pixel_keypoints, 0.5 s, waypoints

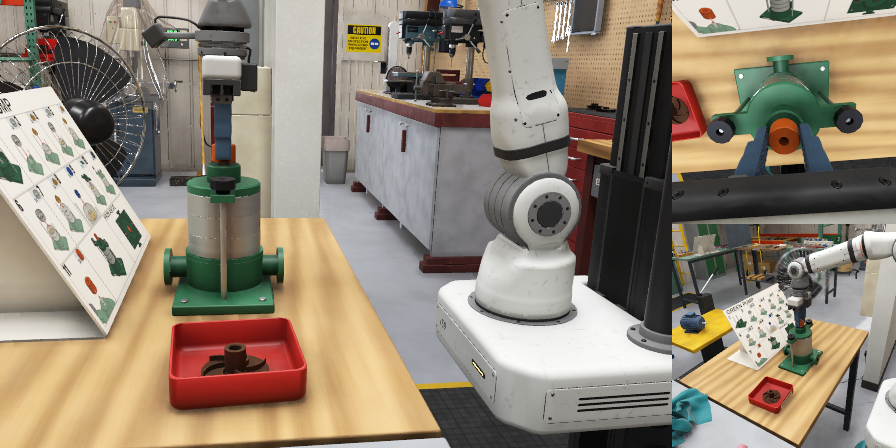R -153 -103 852, -4 97 25, -15 -25 96, 33. Camera 319, 3 -97 -25

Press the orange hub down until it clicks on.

R387230496387372488388364502
